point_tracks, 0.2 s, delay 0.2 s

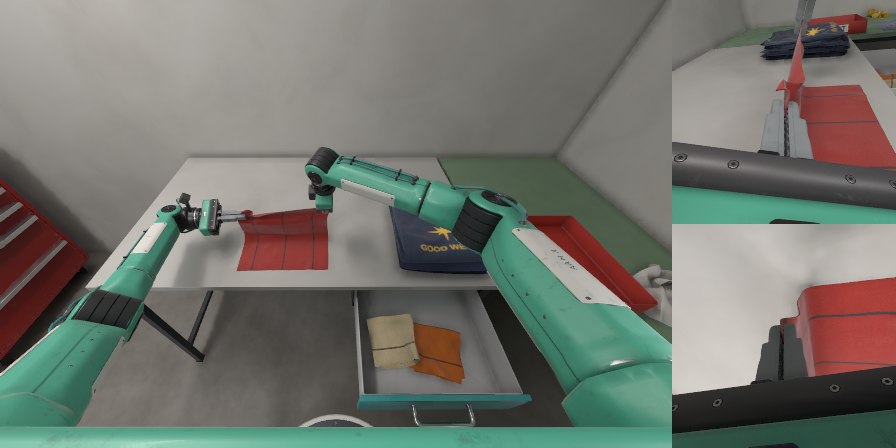R -34 -48 791, -1 45 89, 1 89 -45, 2. L -308 -27 809, 99 -6 16, 13 88 -46, 2. Base. Head 0 45. Camera 1469, 0 -70 -71
0: (323.4, 186.2, 0.684)
1: (324.5, 205.0, 0.796)
2: (324.4, 210.9, 0.786)
10: (202.0, 216.8, 0.791)
11: (241.0, 217.5, 0.804)
12: (241.3, 211.8, 0.815)
base: (0.000, 0.000, 0.000)
head: (0.001, 0.785)

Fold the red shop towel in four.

0: (322.9, 187.9, 0.682)
1: (324.4, 205.9, 0.795)
2: (324.4, 211.5, 0.786)
10: (201.4, 216.9, 0.789)
11: (240.5, 218.5, 0.804)
12: (240.9, 212.5, 0.814)
head: (0.001, 0.786)
